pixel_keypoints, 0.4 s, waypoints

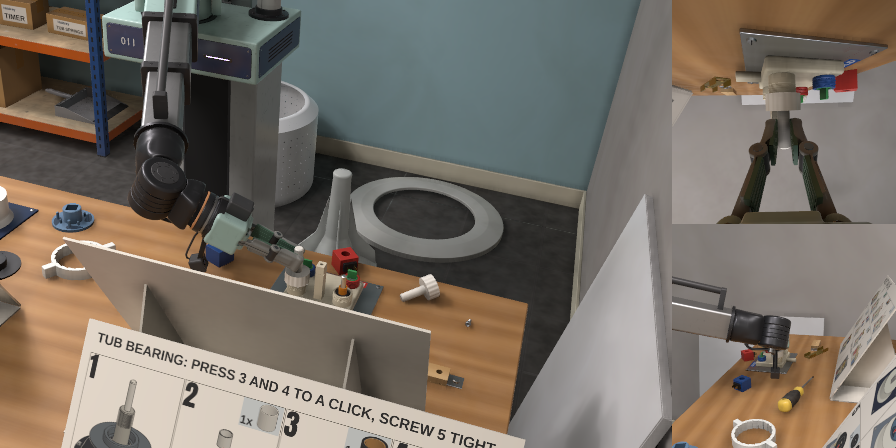R -67 50 1207, 87 44 23, 4 -51 86, 13. Base. Camera 752, 8 -85 -51

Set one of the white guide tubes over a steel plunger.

R386498501455561498457538505 B500500500
